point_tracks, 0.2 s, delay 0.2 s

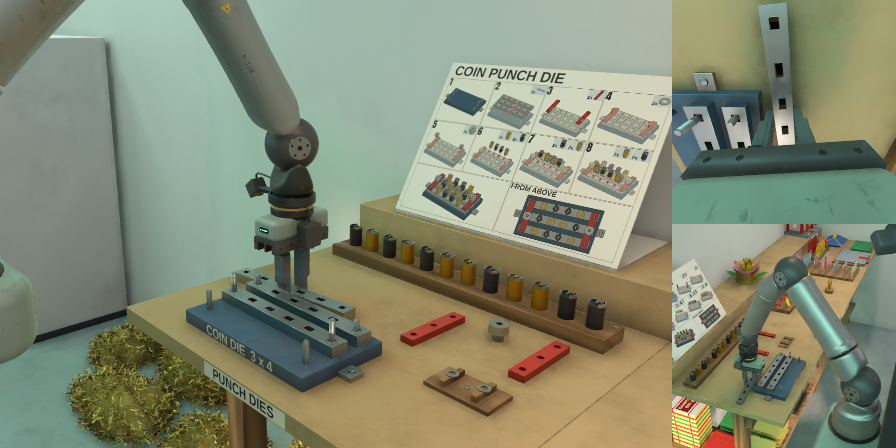R -66 99 999, -2 96 30, 66 -21 72, 26. Base. Camera 405, 1 -96 -29
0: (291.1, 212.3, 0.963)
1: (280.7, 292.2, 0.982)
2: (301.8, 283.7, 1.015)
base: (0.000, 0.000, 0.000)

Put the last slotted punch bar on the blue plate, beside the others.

0: (289.1, 189.7, 0.943)
1: (284.6, 269.4, 0.971)
2: (294.2, 265.9, 0.985)
